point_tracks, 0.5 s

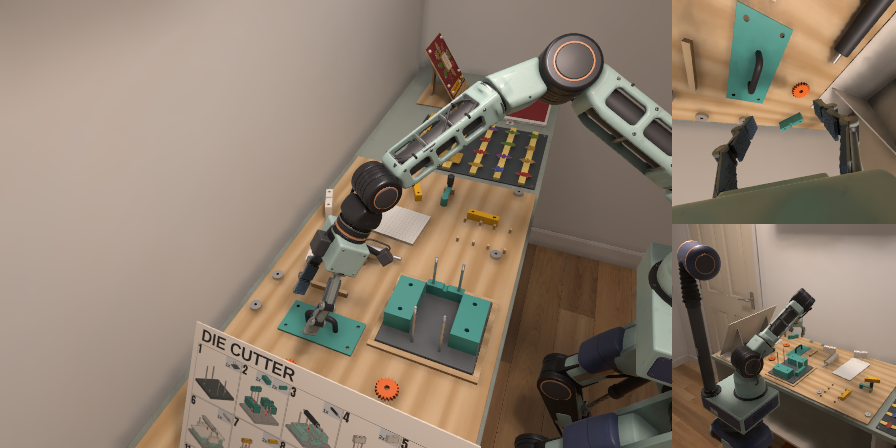R -57 158 907, -44 78 43, 23 57 -79, 98. Base. Camera 1657, -4 -76 -65
0: (332.8, 258.4, 0.855)
1: (299.9, 284.9, 0.954)
2: (311.0, 328.5, 0.861)
base: (0.000, 0.000, 0.000)

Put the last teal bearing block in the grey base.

0: (332.7, 258.4, 0.856)
1: (299.9, 284.8, 0.954)
2: (310.9, 328.4, 0.861)
base: (0.000, 0.064, -0.001)
